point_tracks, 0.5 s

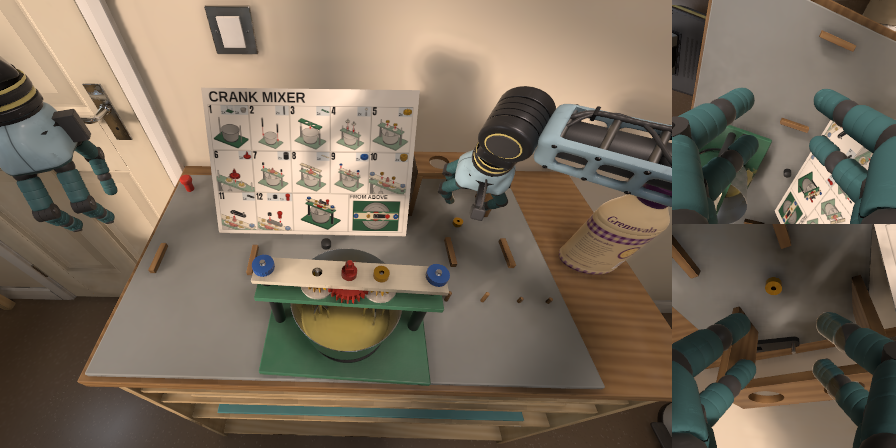R 250 -57 598, 14 29 95, -94 -25 21, 42, tips 18 -29 131, 19 29 131, -19 29 131, -19 -29 131. L -322 -27 418, 0 64 77, -34 -72 60, 38, tips 19 27 131, 19 -27 131, -19 -27 131, -19 27 131. Base. Head 0 50. Camera 1428, 0 -64 -77
0: (488.1, 162.9, 0.484)
1: (484.7, 196.6, 0.592)
2: (450.8, 189.0, 0.605)
3: (0.018, -0.029, 0.131)
4: (0.019, 0.029, 0.131)
5: (-0.019, 0.029, 0.131)
6: (-0.019, -0.029, 0.131)
10: (20.7, 121.6, 0.326)
11: (93.0, 188.0, 0.435)
12: (87.4, 217.9, 0.400)
13: (0.019, 0.027, 0.131)
14: (0.019, -0.027, 0.131)
15: (-0.019, -0.027, 0.131)
16: (-0.019, 0.027, 0.131)
base: (0.000, 0.000, 0.000)
head: (0.002, 0.873)

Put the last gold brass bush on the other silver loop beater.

0: (479.9, 190.1, 0.577)
1: (477.3, 211.5, 0.687)
2: (448.0, 205.6, 0.698)
3: (0.018, -0.030, 0.132)
10: (20.8, 121.6, 0.326)
11: (93.0, 188.0, 0.435)
12: (87.4, 217.8, 0.400)
